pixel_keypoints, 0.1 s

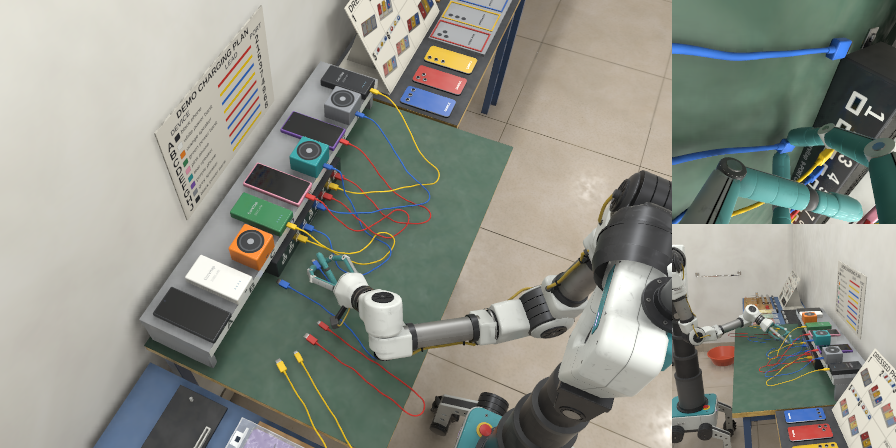R -41 108 1572, -48 -27 83, -33 -83 -45, 38, tips 0 53 154, 11 4 200, -11 4 200. Base. Camera 1385, -1 -55 -83

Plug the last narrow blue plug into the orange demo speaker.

R503589496479577492472557496t500500500i494499498m506500498 B500500500
